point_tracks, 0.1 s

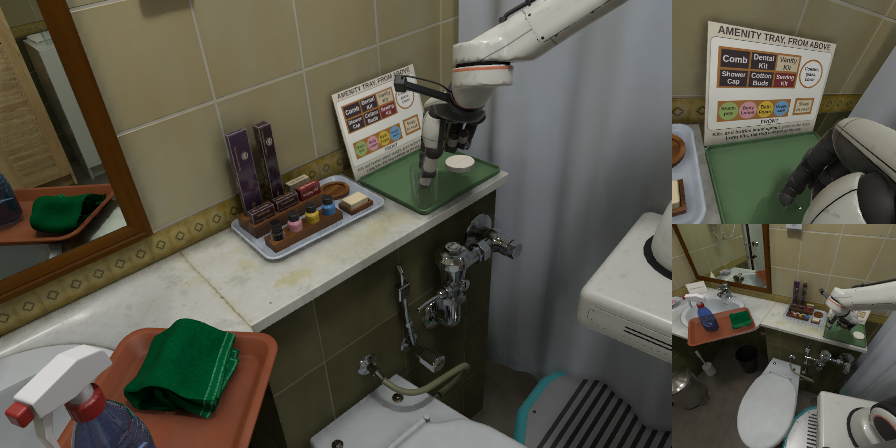R 175 -107 1033, -14 80 58, 11 -57 82, 29, tips 21 31 176, 21 100 178, 9 62 95, -14 58 85, -30 57 76. Base. Camera 577, -12 -83 -55
0: (439.5, 111.9, 0.964)
1: (424.2, 174.5, 1.013)
2: (423.6, 162.6, 1.053)
3: (0.021, 0.031, 0.176)
4: (0.021, 0.100, 0.178)
5: (0.009, 0.062, 0.095)
6: (-0.014, 0.058, 0.085)
7: (-0.030, 0.057, 0.076)
base: (0.000, 0.000, 0.000)

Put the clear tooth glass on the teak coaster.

0: (439.5, 109.3, 0.960)
1: (424.0, 170.4, 1.015)
2: (423.6, 162.1, 1.043)
3: (0.023, 0.051, 0.172)
4: (0.024, 0.080, 0.173)
5: (0.009, 0.062, 0.091)
6: (-0.015, 0.059, 0.081)
7: (-0.030, 0.058, 0.073)
